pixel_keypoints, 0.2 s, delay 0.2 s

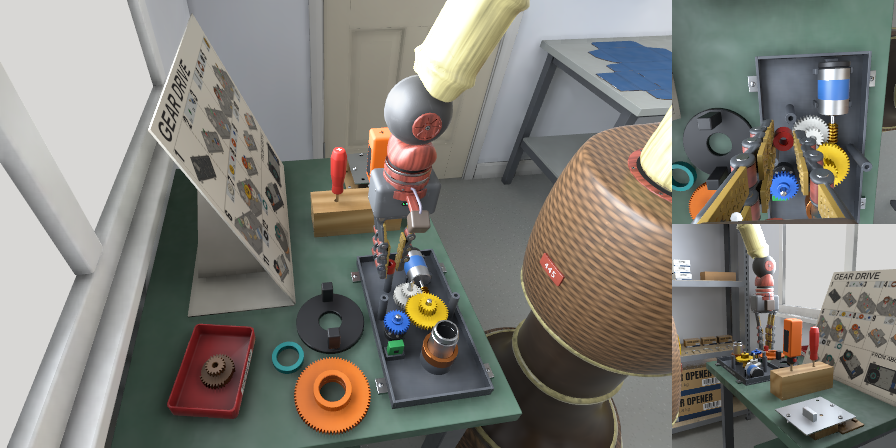R 93 62 685, -3 72 69, 99 -8 12, 20. Base. Camera 617, 2 -73 -69

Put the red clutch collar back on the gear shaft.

R590488489569568490586565488 B500500500
